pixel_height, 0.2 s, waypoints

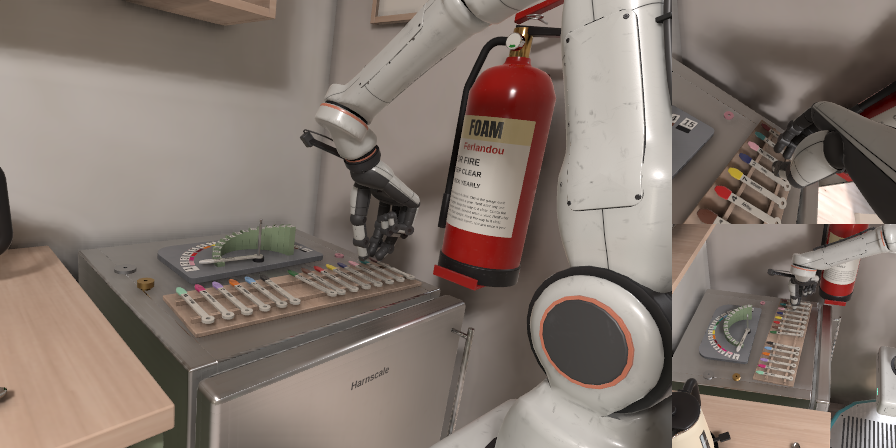R 98 253 850, -2 100 0, 75 1 66, 13, tips 21 50 177, 33 84 178, 9 84 178, -14 57 94, -30 56 84. Base. Camera 321, 3 24 97, 99 -11 0

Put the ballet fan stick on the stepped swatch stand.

R373258050500507498500t500500500i501501500m500500500r500500500l500500500 B500500500
